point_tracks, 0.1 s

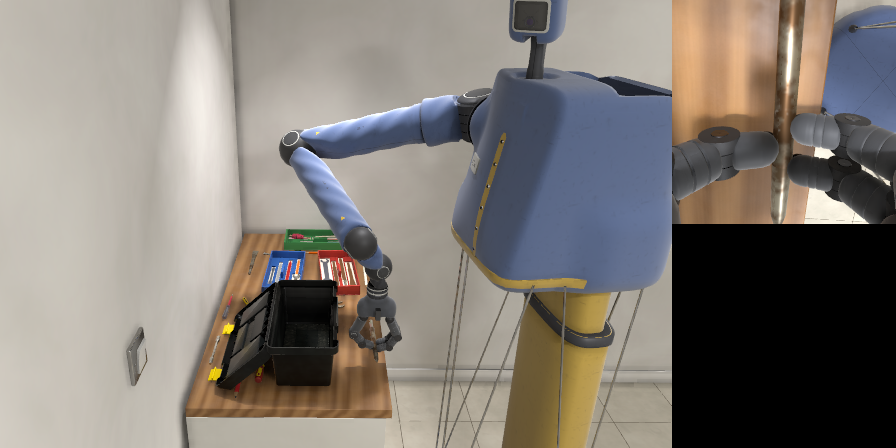R 114 361 1710, -1 92 38, 100 0 3, 6, tips 0 -15 158, 15 13 160, -15 13 160. Base. Camera 1061, 1 -92 -39
0: (375.4, 311.0, 1.664)
1: (369.4, 346.6, 1.710)
2: (378.4, 346.5, 1.710)
3: (0.000, -0.015, 0.158)
4: (0.015, 0.013, 0.160)
5: (-0.015, 0.013, 0.160)
base: (0.000, 0.000, 0.000)

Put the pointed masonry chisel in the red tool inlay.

0: (380.1, 301.4, 1.675)
1: (375.0, 336.9, 1.721)
2: (381.8, 336.9, 1.721)
3: (0.000, -0.001, 0.149)
4: (0.015, 0.002, 0.154)
5: (-0.015, 0.002, 0.154)
